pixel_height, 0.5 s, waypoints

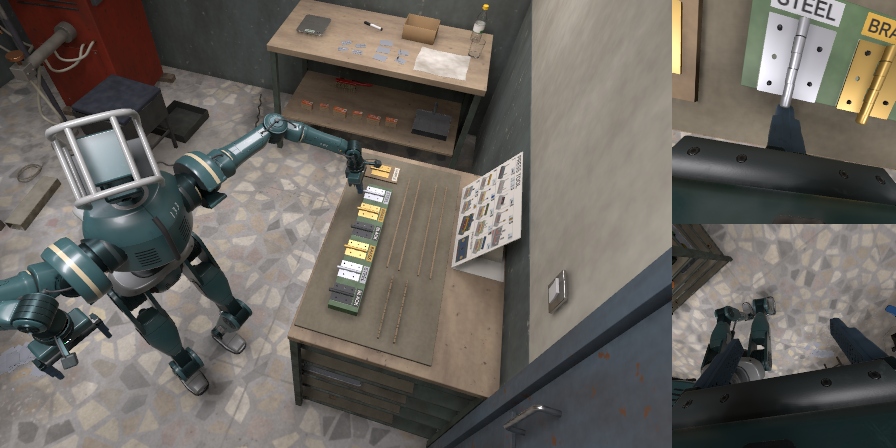R -529 967 348, 0 100 0, -60 0 -80, 110. L 164 1268 1151, 22 97 -6, -27 0 -96, 0. Base. Camera 1317, 4 79 61, 100 -5 0

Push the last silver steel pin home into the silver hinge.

R083352350500500500500 L360189051499500496500 B500500500
